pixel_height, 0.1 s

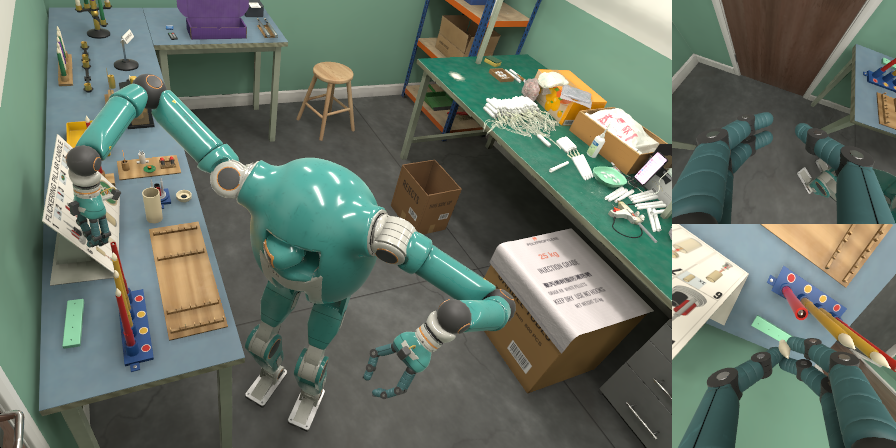R -497 977 899, -4 99 -15, 81 -5 -58, 0, tips 0 -10 144, 12 11 147, -12 2 144. L 228 983 558, -61 73 -31, -57 -14 81, 24, tips 0 21 145, 12 -20 146, -12 -20 146. Base. Camera 1260, 10 67 73, 99 -14 0

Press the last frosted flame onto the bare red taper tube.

R103232306497491498500t500506498i500491496m500499500 L374382277500500500501t500500500i500500500m500500500 B500500500
